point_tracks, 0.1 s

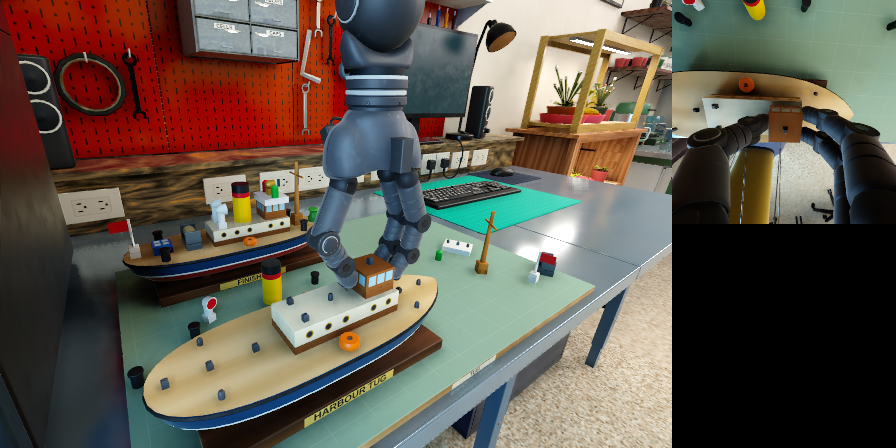R 38 49 390, 0 92 38, 83 -21 51, 36, tips 0 -29 176, 15 30 178, -15 30 177. Camera 1174, 3 -93 -36
0: (371.4, 164.1, 0.344)
1: (347.3, 270.9, 0.376)
2: (384.6, 258.0, 0.405)
3: (0.000, -0.029, 0.176)
4: (0.015, 0.030, 0.178)
5: (-0.015, 0.030, 0.177)

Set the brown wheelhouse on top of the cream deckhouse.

0: (371.5, 165.3, 0.345)
1: (352.2, 270.2, 0.380)
2: (379.7, 260.8, 0.401)
3: (0.000, -0.019, 0.173)
4: (0.015, 0.020, 0.175)
5: (-0.015, 0.022, 0.175)
